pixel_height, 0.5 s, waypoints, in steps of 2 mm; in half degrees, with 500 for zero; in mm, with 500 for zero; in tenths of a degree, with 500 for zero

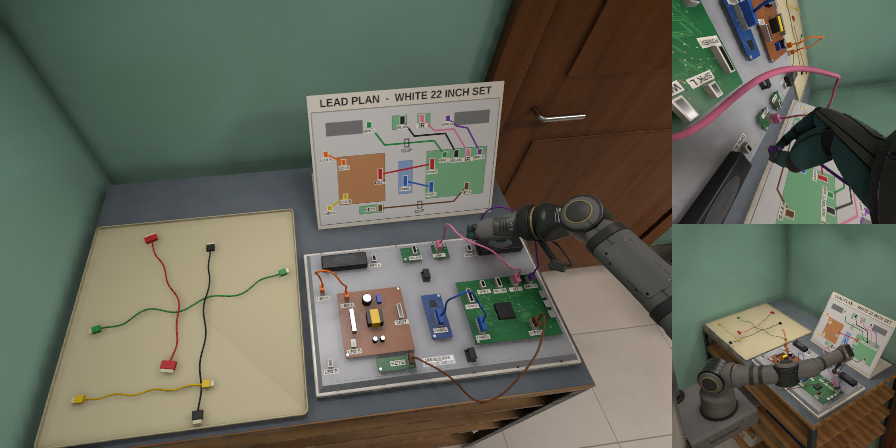R 290 675 463, -4 87 50, -100 -5 -1, 0, tips 13 32 104, 13 48 105, 5 38 53. Base. Camera 1601, 0 81 59, 100 0 0

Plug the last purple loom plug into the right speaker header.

R473240453499489503500t501513495i502487494m500500500 B500500500
